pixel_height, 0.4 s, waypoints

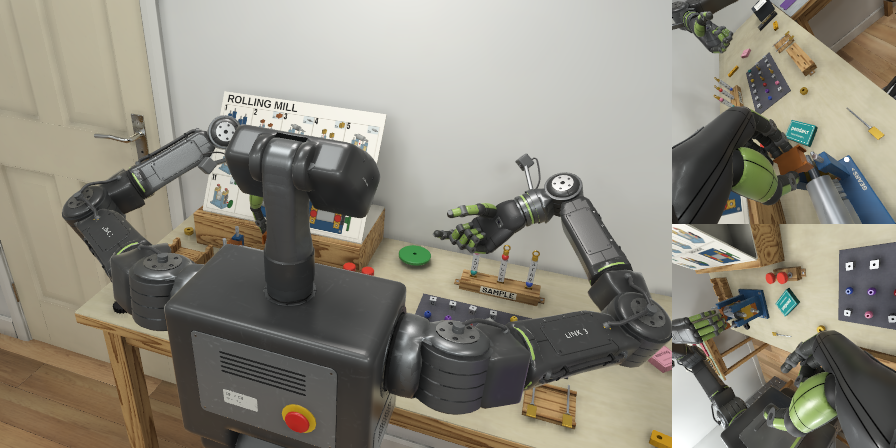R 217 556 949, -93 -17 -32, -27 91 32, 28, tips 15 17 124, 15 77 126, 6 43 74, -10 40 66, -21 39 60. L -123 639 1054, 0 100 -1, -93 1 36, 22, tips 14 -30 124, 21 -66 125, 3 -66 125, -12 -61 122, -28 -63 110. Base. Camera 821, 1 51 86, 100 -2 0

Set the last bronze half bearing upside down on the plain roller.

R446223264500500500501t500499500i500500500m500500499r500500499l500500500 L272230180498499499485t501480494i500512496m500508497l500500500 B500500500
